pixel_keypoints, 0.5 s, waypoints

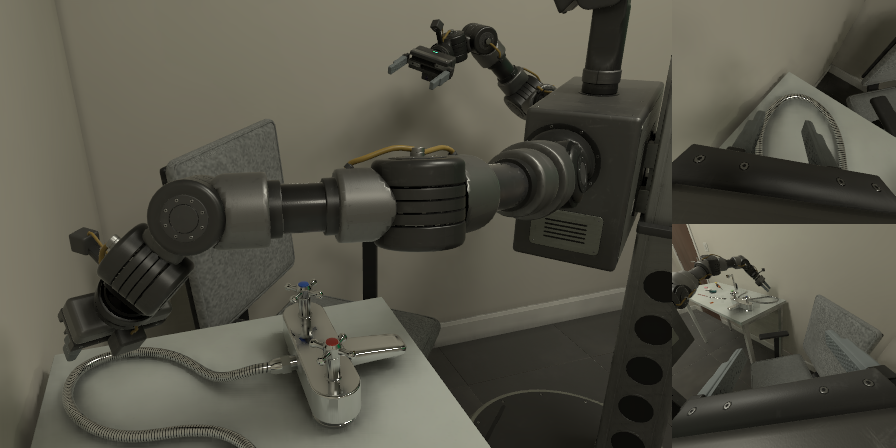R 190 -366 1441, -60 53 -60, -80 -42 43, 110. L -306 152 740, -53 50 68, 72 -16 68, 52. Base. Camera 520, -3 -92 -40

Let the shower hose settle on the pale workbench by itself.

R599253500597291500553267500 L323591451319645457260663456 B500500500
